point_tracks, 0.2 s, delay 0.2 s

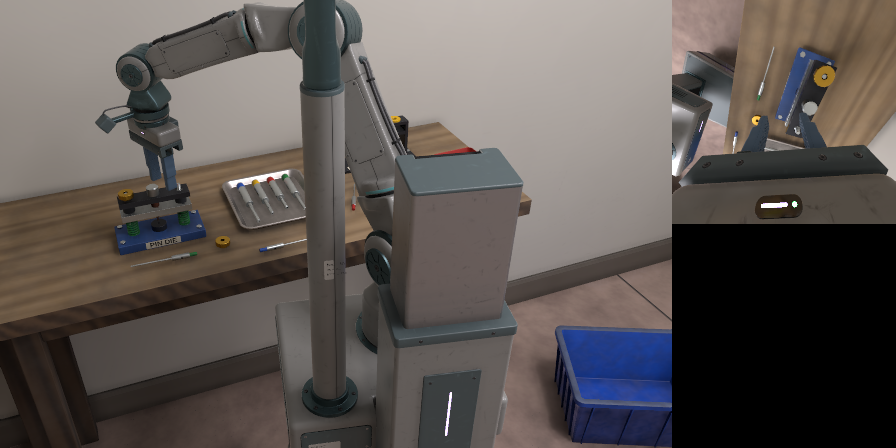R -335 -88 1319, 2 83 55, -70 -38 60, 44. Base. Camera 808, -1 -83 -56
0: (151.2, 120.6, 1.252)
1: (171.1, 183.1, 1.299)
2: (153.1, 171.9, 1.338)
base: (0.000, 0.000, 0.000)

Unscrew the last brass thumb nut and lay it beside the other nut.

0: (112.4, 126.3, 1.267)
1: (124.5, 190.1, 1.308)
2: (124.8, 174.2, 1.360)
